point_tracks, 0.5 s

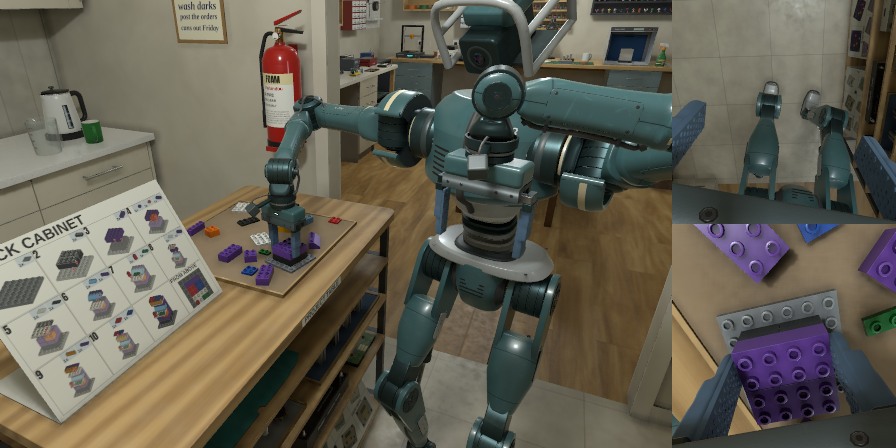R -131 63 1182, 0 90 43, -79 -26 55, 63. L 211 18 680, 1 90 43, -77 -27 58, 110. Base. Camera 613, -1 -90 -43
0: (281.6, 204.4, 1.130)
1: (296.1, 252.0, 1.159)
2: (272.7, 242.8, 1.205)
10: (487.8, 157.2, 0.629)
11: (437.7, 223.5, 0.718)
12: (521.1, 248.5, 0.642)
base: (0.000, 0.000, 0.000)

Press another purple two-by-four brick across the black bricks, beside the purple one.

0: (281.5, 205.5, 1.132)
1: (297.8, 253.7, 1.157)
2: (271.3, 243.3, 1.209)
10: (486.3, 157.6, 0.629)
11: (436.5, 223.9, 0.718)
12: (519.8, 248.8, 0.642)
